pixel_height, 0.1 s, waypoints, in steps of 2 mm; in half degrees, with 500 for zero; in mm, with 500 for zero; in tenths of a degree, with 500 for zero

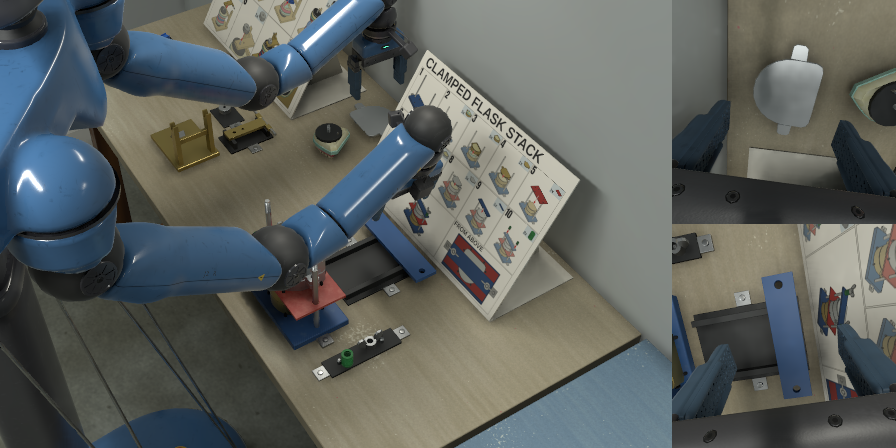R 99 1221 1255, -16 95 26, 85 0 52, 94. L 72 1252 1630, 0 100 0, -87 0 -49, 94. Base. Camera 2174, -1 71 70, 100 1 0

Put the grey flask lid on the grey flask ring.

R397206469500500500464 L376089453501500499500 B500499500
